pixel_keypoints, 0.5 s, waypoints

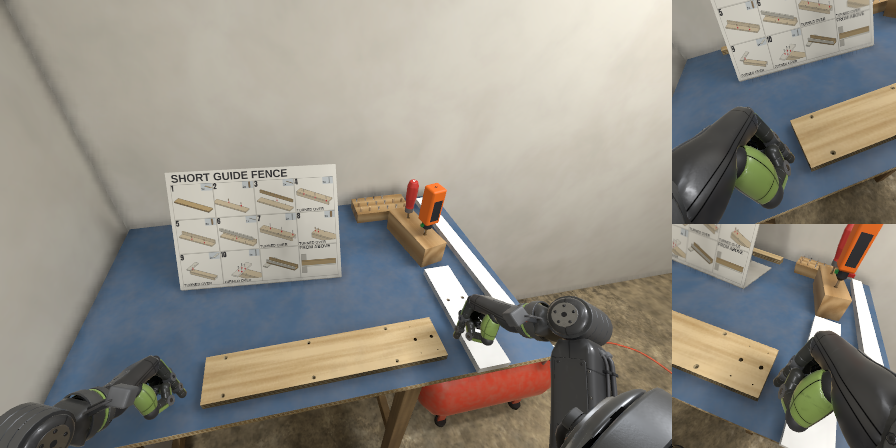R 258 231 656, -41 76 51, -20 -62 76, 0, tips 21 45 80, 18 48 125, 6 44 74, -10 40 66, -22 38 60. L -286 309 572, 43 65 63, 20 61 -77, 0, tips 21 -44 80, 18 -47 124, 6 -44 75, -10 -40 67, -22 -38 60. Base. Camera 1449, 0 -78 -63

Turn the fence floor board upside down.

R658613508622674507617661507t500500500i500500500m500500500r500499500l500500500 L289719506342762506344745506t500500500i500500500m500500501r500500500l499500500 B500500500
